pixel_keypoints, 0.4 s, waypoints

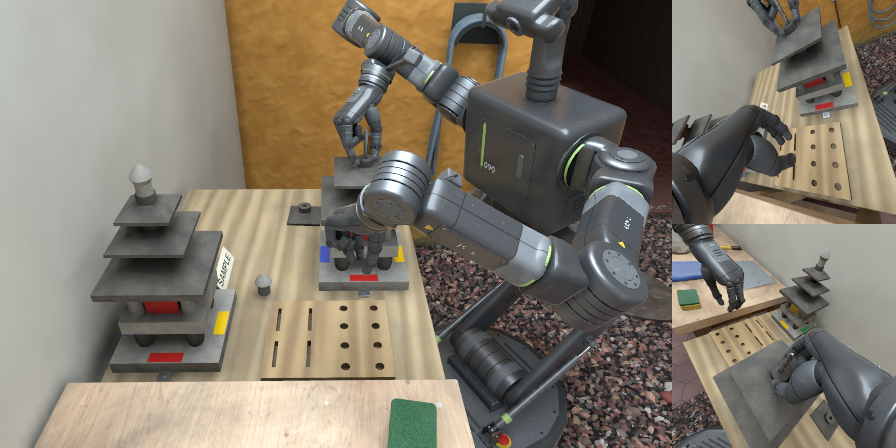R 55 -131 982, 18 94 29, -85 30 -43, 16, tips 16 25 124, 15 66 126, 7 45 62, -10 43 56, -22 42 51. L 41 59 806, 0 83 57, 46 50 -73, 20, tips 15 -29 125, 23 -64 125, 7 -64 125, -10 -40 66, -21 -39 59. Base. Camera 700, 0 -83 -56

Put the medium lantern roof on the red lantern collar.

R517308500533397498520403501t500499500i500500500m500500500r500500500l500500500 L527459500531564498517542502t500500499i500500500m500500501r500500500l500500499 B500500500
